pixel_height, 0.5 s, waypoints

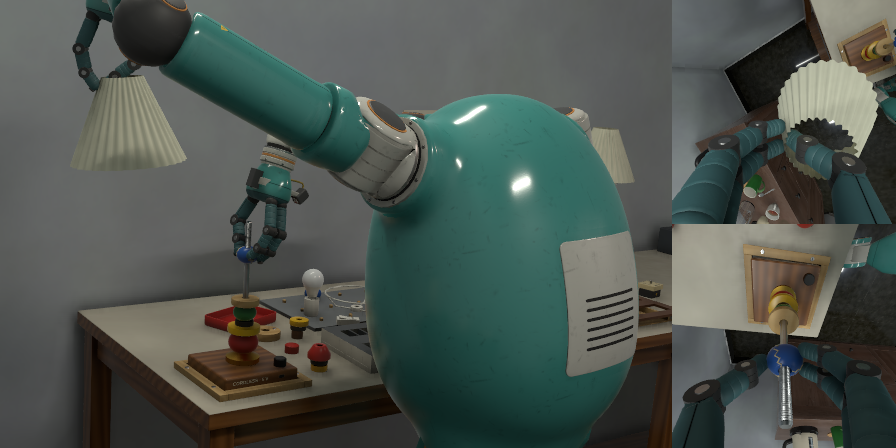R -122 376 1622, -24 94 -23, 69 0 -73, 29, tips 0 -24 145, 12 22 146, -12 22 146. L -336 99 1445, -21 98 -3, 97 22 9, 0, tips 0 9 145, 12 -6 146, -12 -5 146. Base. Camera 601, 1 19 98, 100 -7 0

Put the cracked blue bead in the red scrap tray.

R251202305500501500485t500508497i500494498m500494498 L099080502t500493497i500506498m500505498 B500500500
